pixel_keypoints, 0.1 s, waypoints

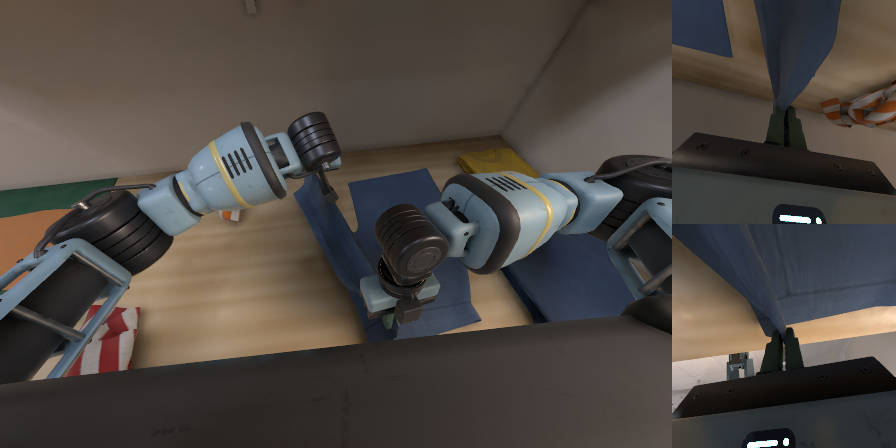R 103 178 417, 6 76 65, 97 -20 15, 5. L -63 -136 569, -14 -2 99, -97 19 -13, 3. Base. Head -6 54. Camera 1301, 0 -58 -81

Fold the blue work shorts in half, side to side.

R562584501550644500559639497 L476400499472420501478419499 B507469484 E502499
